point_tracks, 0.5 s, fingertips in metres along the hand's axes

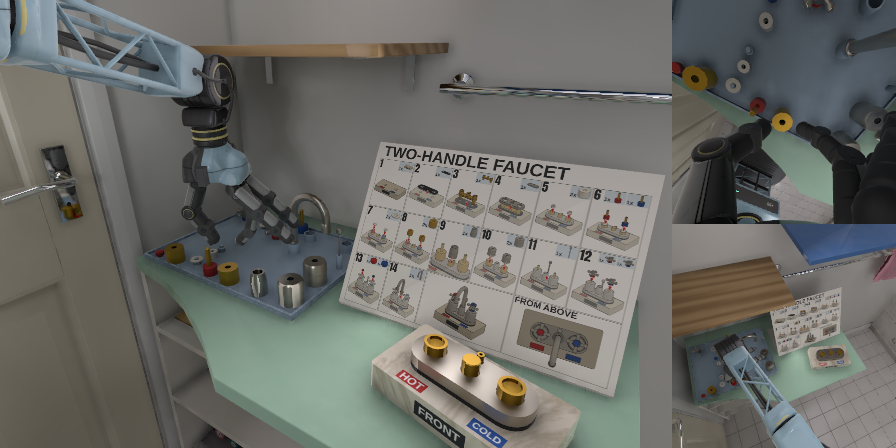R -207 19 781, 3 90 44, 99 2 -11, 33, tips 0 -29 176, 30 125 157, 0 27 178, -30 125 157. Camera 1250, -1 -92 -40
0: (215.9, 173.0, 0.727)
1: (212.9, 232.5, 0.784)
2: (239.6, 233.1, 0.778)
3 thumb: (0.000, -0.029, 0.176)
4 index: (0.030, 0.125, 0.157)
5 middle: (0.000, 0.027, 0.178)
6 ring: (-0.030, 0.125, 0.157)

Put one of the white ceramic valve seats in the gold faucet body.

0: (202.4, 169.2, 0.784)
1: (200.3, 224.7, 0.842)
2: (224.0, 226.6, 0.830)
4 index: (0.030, 0.125, 0.156)
